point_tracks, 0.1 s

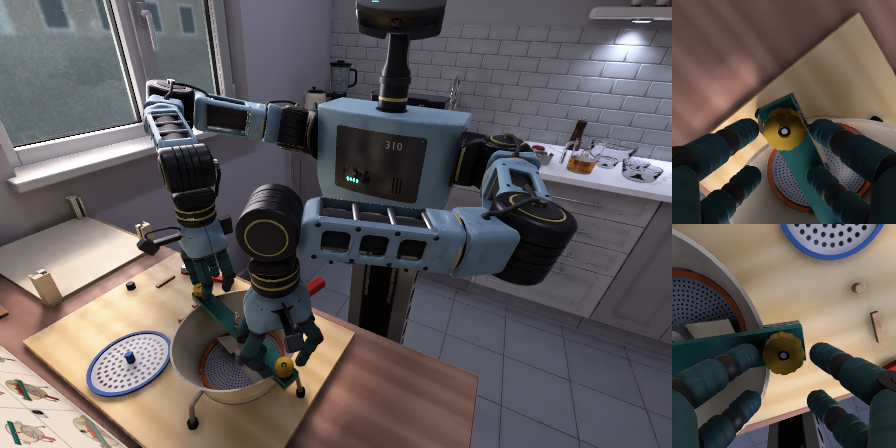R -231 107 584, -4 86 51, -65 -41 64, 33, tips 18 -24 131, 19 25 131, -19 24 131, -19 -24 131. L -80 187 460, -4 86 51, -92 16 -35, 33, tips 19 25 131, 19 -24 131, -19 -24 131, -19 25 131. Base. Camera 1422, 4 -86 -51
0: (198.3, 225.1, 0.523)
1: (215.5, 288.8, 0.567)
2: (204.1, 273.7, 0.601)
3: (0.018, -0.024, 0.131)
4: (0.019, 0.025, 0.131)
5: (-0.019, 0.024, 0.131)
6: (-0.019, -0.024, 0.131)
10: (275.6, 289.5, 0.399)
11: (261.5, 357.3, 0.451)
12: (297.3, 346.4, 0.469)
13: (0.019, 0.025, 0.131)
14: (0.019, -0.024, 0.131)
15: (-0.019, -0.024, 0.131)
16: (-0.019, 0.025, 0.131)
base: (0.000, 0.000, 0.000)

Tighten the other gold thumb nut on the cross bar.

0: (192.5, 222.9, 0.528)
1: (218.2, 280.2, 0.586)
2: (191.3, 276.8, 0.591)
3: (0.019, -0.024, 0.131)
4: (0.019, 0.024, 0.131)
6: (-0.019, -0.025, 0.131)
10: (267.0, 293.6, 0.392)
11: (260.8, 371.4, 0.432)
12: (282.9, 342.9, 0.473)
13: (0.019, 0.024, 0.131)
16: (-0.019, 0.024, 0.131)
